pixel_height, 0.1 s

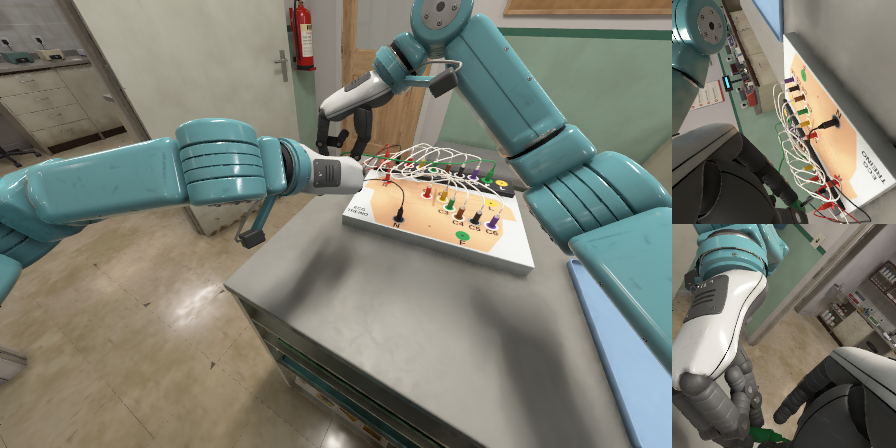R 5 188 365, -10 99 0, -99 -10 6, 10, tips 15 29 124, 15 65 125, 7 44 74. L 2 214 349, 0 50 86, -100 0 0, 0, tips 15 -36 125, 16 -57 126, 7 -45 63. Base. Head 0 43. Camera 390, 0 68 73, 100 0 0

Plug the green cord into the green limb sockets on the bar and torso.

R337164193500500500501t500500500i500500500m500500500 L336177176500500500499t501489497i502511496m500500500 B500500500 E501500
